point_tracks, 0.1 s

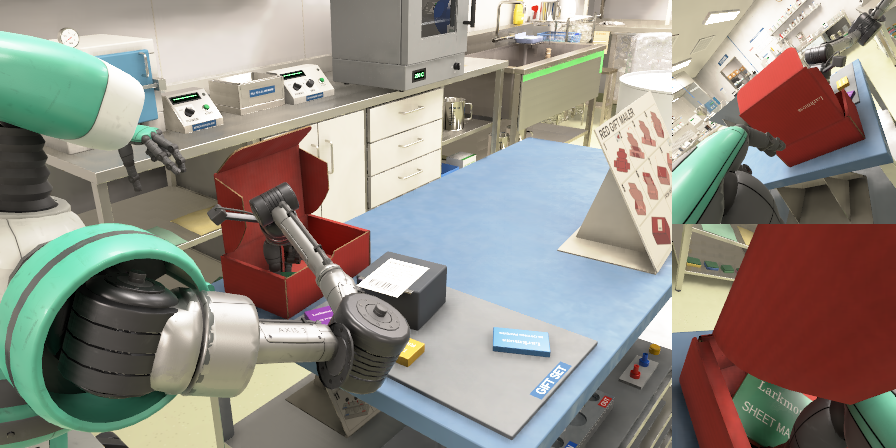R -105 106 1173, 2 92 39, 5 -39 92, 70, tips 15 5 125, 24 90 125, 7 90 125, -10 43 55, -22 41 51. L -368 -97 1269, 42 88 23, -85 29 44, 96, tips 15 12 123, 23 -104 125, 6 -106 126, -10 -40 66, -22 -39 60. Base. Camera 1424, -3 -92 -39
0: (275.9, 220.5, 1.126)
1: (276.4, 290.2, 1.132)
2: (282.8, 267.6, 1.215)
3: (0.015, 0.005, 0.125)
4: (0.024, 0.090, 0.125)
5: (0.007, 0.090, 0.125)
6: (-0.010, 0.043, 0.055)
7: (-0.022, 0.041, 0.051)
10: (127.1, 122.8, 1.241)
11: (136.5, 185.0, 1.294)
12: (177.0, 166.6, 1.243)
13: (0.015, 0.012, 0.123)
14: (0.023, -0.104, 0.125)
15: (0.006, -0.106, 0.126)
16: (-0.010, -0.040, 0.066)
17: (-0.022, -0.039, 0.060)
base: (0.000, 0.000, 0.000)

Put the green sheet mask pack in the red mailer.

0: (275.8, 220.2, 1.126)
1: (276.8, 288.0, 1.138)
2: (282.2, 269.1, 1.208)
3: (0.015, 0.010, 0.125)
4: (0.024, 0.088, 0.125)
5: (0.007, 0.088, 0.125)
6: (-0.010, 0.044, 0.055)
10: (127.1, 122.7, 1.241)
11: (136.5, 185.0, 1.294)
12: (177.0, 166.6, 1.243)
13: (0.015, 0.012, 0.124)
14: (0.023, -0.105, 0.125)
17: (-0.021, -0.039, 0.060)
